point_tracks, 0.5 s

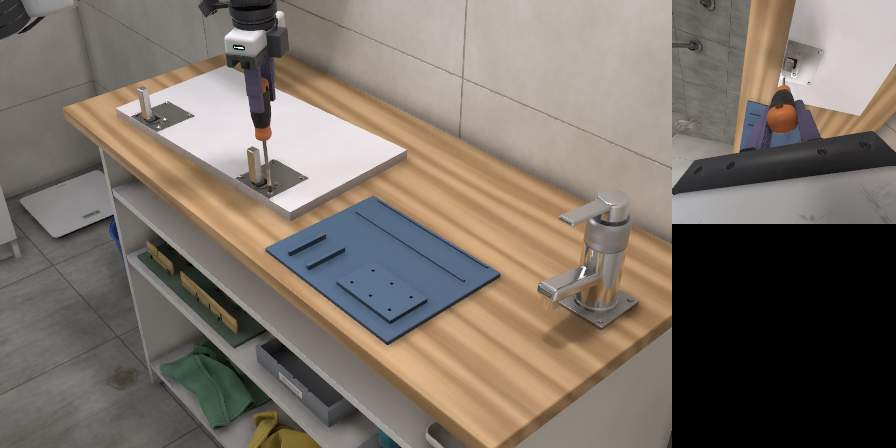R -112 -191 1305, 4 82 57, 35 -55 76, 31. Camera 778, -4 -82 -57
0: (253.8, 22.5, 1.236)
1: (254.5, 105.0, 1.285)
2: (268.4, 90.3, 1.324)

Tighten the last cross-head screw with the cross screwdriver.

0: (250.9, 23.5, 1.237)
1: (245.3, 99.2, 1.305)
2: (272.6, 97.8, 1.305)
